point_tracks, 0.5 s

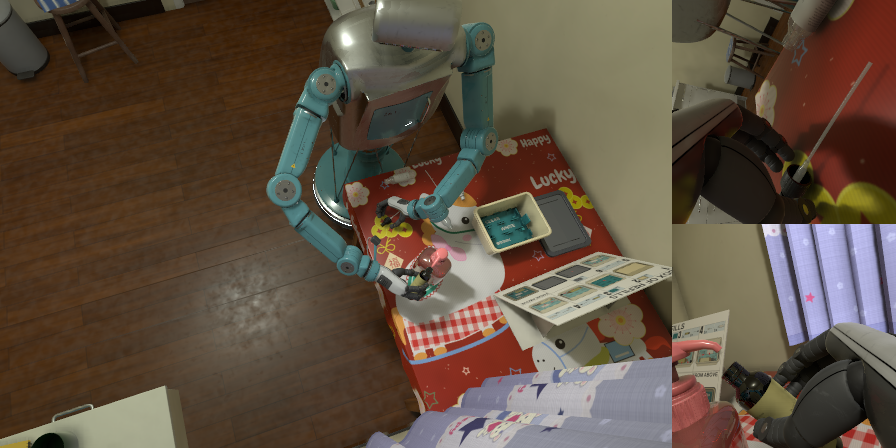R 251 170 1269, 86 1 50, 36 70 -62, 30, tips 16 23 125, 22 67 126, 4 68 125. L 181 -15 1495, -35 59 73, 63 72 -28, 40, tips 15 -19 125, 21 -75 125, 4 -74 126. Base. Camera 2061, 3 -38 -93
0: (386.9, 282.7, 1.209)
1: (415.2, 273.7, 1.285)
2: (423.2, 286.8, 1.254)
3: (0.016, 0.023, 0.125)
4: (0.022, 0.067, 0.126)
5: (0.004, 0.068, 0.125)
10: (402.5, 197.1, 1.407)
11: (392.3, 224.9, 1.486)
12: (380.8, 212.5, 1.503)
13: (0.015, -0.019, 0.125)
14: (0.021, -0.075, 0.125)
15: (0.004, -0.074, 0.126)
base: (0.000, 0.000, 0.000)

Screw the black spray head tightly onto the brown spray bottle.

0: (386.9, 282.8, 1.209)
1: (416.4, 275.7, 1.280)
2: (422.0, 284.8, 1.259)
3: (0.018, 0.044, 0.119)
4: (0.020, 0.053, 0.121)
5: (0.004, 0.063, 0.123)
10: (402.5, 197.2, 1.409)
11: (392.5, 225.1, 1.487)
12: (380.9, 212.6, 1.505)
14: (0.022, -0.076, 0.125)
15: (0.004, -0.075, 0.126)
